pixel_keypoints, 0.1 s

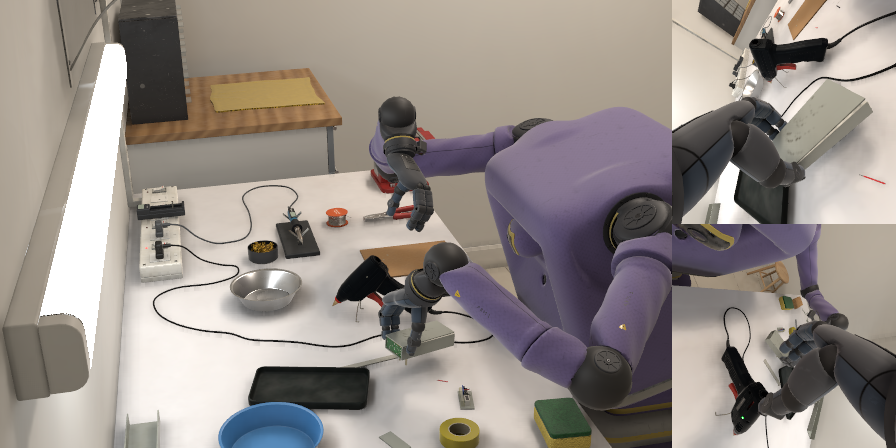R 130 -15 1762, -30 93 20, 50 33 -80, 66, tips 17 -1 106, 26 81 107, 7 81 107. L 113 200 1598, -15 95 28, 50 31 -80, 45, tips 17 -10 106, 26 -70 106, 7 -70 106. Camera 883, -4 -92 -39

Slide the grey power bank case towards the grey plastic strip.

R586399500553476501580499499t500500500i500500500m500500500 L581583502575688503559670496t504462489i500527491m500516497
